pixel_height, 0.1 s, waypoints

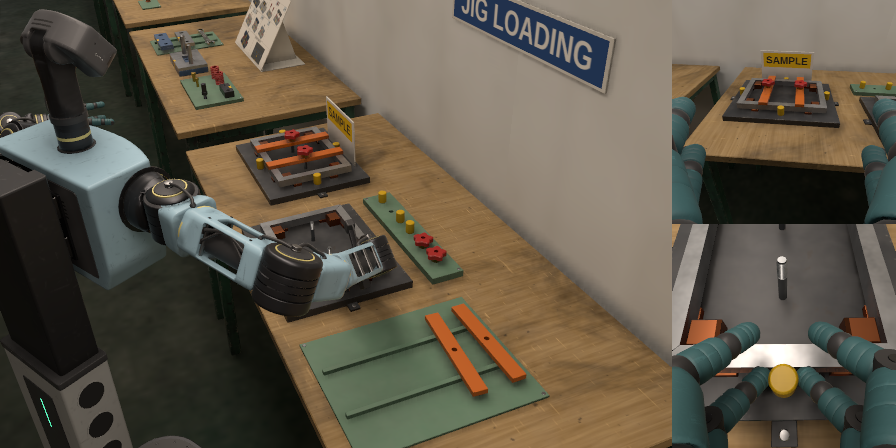R -19 897 1229, -28 64 72, 93 0 36, 31, tips 19 -23 131, 19 24 131, -19 16 133, -19 -17 133. L -624 699 1639, 89 12 44, 44 0 -90, 112, tips 19 66 131, 19 -66 131, -19 -66 131, -19 66 131. Base. Camera 966, -2 54 84, 100 4 0

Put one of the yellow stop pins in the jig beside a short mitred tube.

R344270062500500500501t500499500m500491497r500509497 L104119267
